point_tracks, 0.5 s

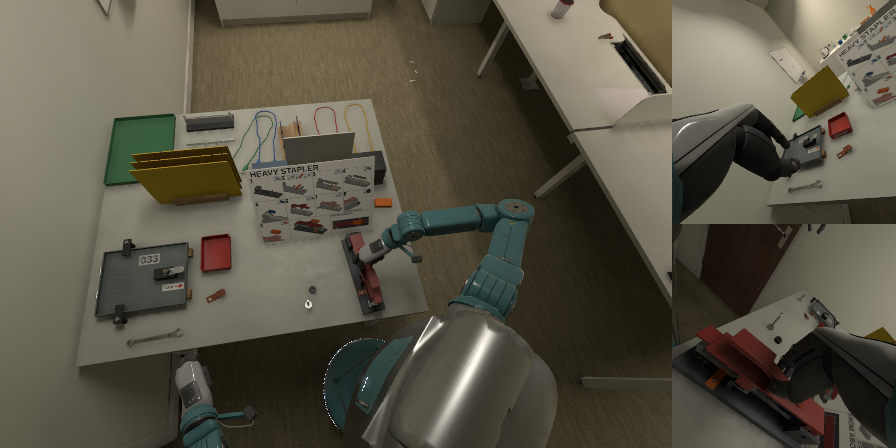R 102 132 1049, -7 47 88, -96 21 -19, 13, tips 15 32 124, 20 60 126, 4 61 125. L -317 326 741, -28 6 96, 48 87 9, 10, tips 15 -29 124, 15 -64 125, 6 -43 74. Base. Camera 1966, 5 -42 -91
0: (372.1, 248.8, 0.943)
1: (370.7, 262.0, 1.052)
2: (361.2, 264.4, 1.046)
3: (0.015, 0.032, 0.124)
4: (0.020, 0.060, 0.126)
5: (0.004, 0.061, 0.125)
10: (190.6, 385.1, 0.626)
11: (202.1, 368.4, 0.742)
12: (195.4, 357.6, 0.740)
13: (0.015, -0.029, 0.124)
14: (0.015, -0.064, 0.125)
15: (0.006, -0.043, 0.074)
base: (0.000, 0.000, 0.000)

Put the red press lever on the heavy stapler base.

0: (370.3, 249.5, 0.950)
1: (367.2, 262.4, 1.058)
2: (361.5, 263.8, 1.055)
3: (0.017, 0.047, 0.120)
4: (0.020, 0.049, 0.122)
5: (0.004, 0.056, 0.123)
10: (190.6, 385.5, 0.626)
11: (202.1, 368.6, 0.742)
12: (195.4, 357.9, 0.739)
